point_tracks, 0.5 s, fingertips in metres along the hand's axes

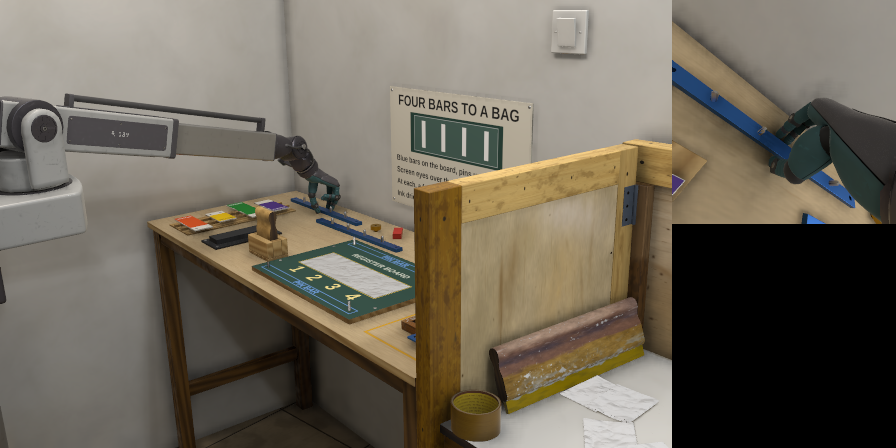R -36 -49 2314, 3 96 29, 82 -19 53, 27, tips 15 26 122, 24 68 123, 6 68 123, -8 31 78, -18 32 70. Base. Camera 645, -4 -96 -29
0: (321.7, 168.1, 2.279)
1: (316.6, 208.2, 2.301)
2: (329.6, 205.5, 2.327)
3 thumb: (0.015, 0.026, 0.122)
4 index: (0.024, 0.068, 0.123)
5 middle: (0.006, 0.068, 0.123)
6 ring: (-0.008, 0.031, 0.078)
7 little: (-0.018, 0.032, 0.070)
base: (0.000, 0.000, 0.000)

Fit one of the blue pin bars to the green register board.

0: (321.8, 168.9, 2.280)
1: (319.7, 208.3, 2.308)
2: (326.8, 206.8, 2.321)
3 thumb: (0.015, 0.034, 0.122)
4 index: (0.024, 0.061, 0.123)
5 middle: (0.007, 0.066, 0.123)
7 little: (-0.018, 0.033, 0.071)
